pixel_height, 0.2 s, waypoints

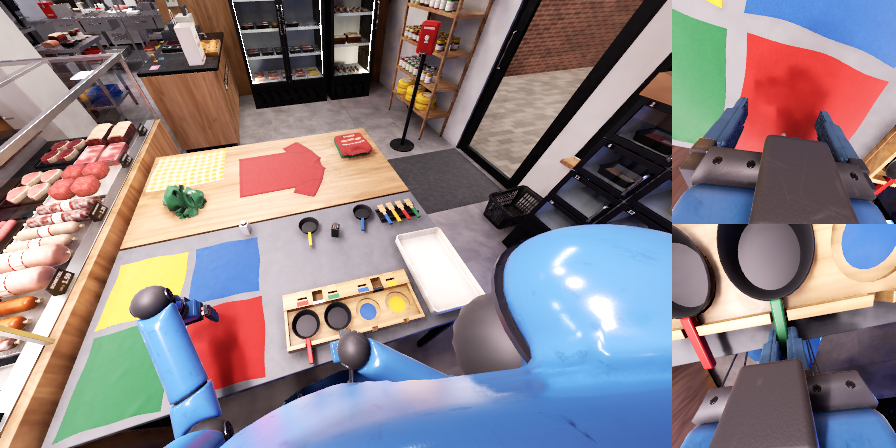R 29 788 154, -5 98 21, 97 0 23, 13. L -430 733 210, -3 100 8, 93 0 36, 94. Base. Camera 820, 0 77 64, 100 0 0

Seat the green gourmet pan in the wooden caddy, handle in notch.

R344346033499500500523 L197322087 B500500500
